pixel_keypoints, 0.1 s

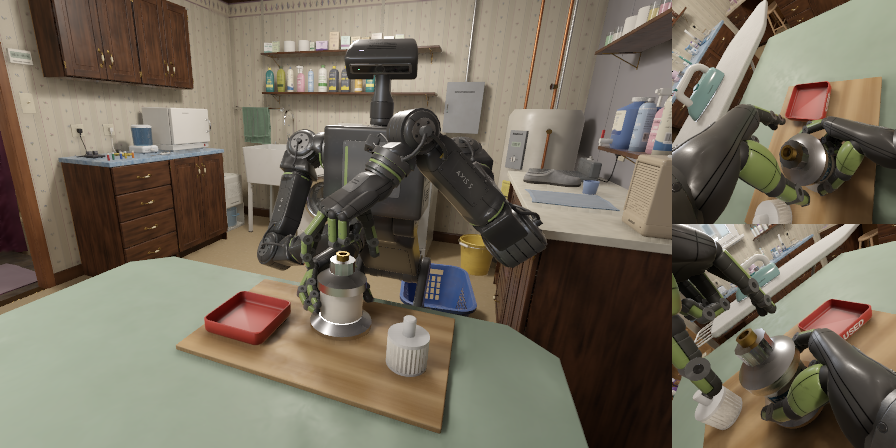R 9 129 604, 31 65 -69, -94 8 -34, 79, tips 15 -1 125, 23 93 126, 7 93 125, -10 40 66, -21 39 59. L 11 50 576, -2 96 29, 94 -9 34, 96, tips 15 11 123, 24 -104 125, 6 -104 125, -10 -41 66, -21 -39 60. Base. Camera 355, 2 -96 -29

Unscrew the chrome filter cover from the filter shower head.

R485538500529605498479618502t500503500i500496500m500495500r500500500l500500500 L507449507536550506471563506t500500500i499499499m500500500r500500499l500500500
